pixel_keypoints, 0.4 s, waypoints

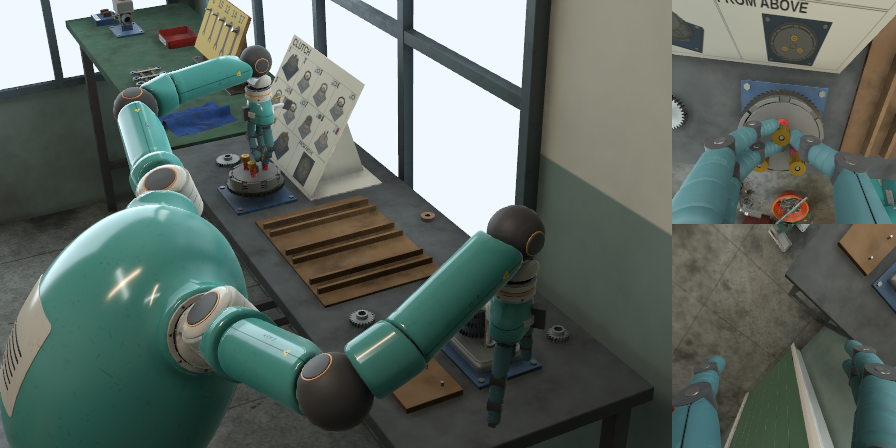R 234 215 1336, 4 87 49, 37 -47 80, 126, tips 0 -75 146, 12 74 147, -12 74 147. L -172 -160 2298, 3 87 49, 46 42 -78, 7, tips 0 13 144, 12 -13 146, -12 -9 145. Base. Camera 1070, -4 -87 -49

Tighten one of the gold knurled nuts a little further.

R673625500 L423326500427400501428395499t500479489i500520490m500511495 B500500500
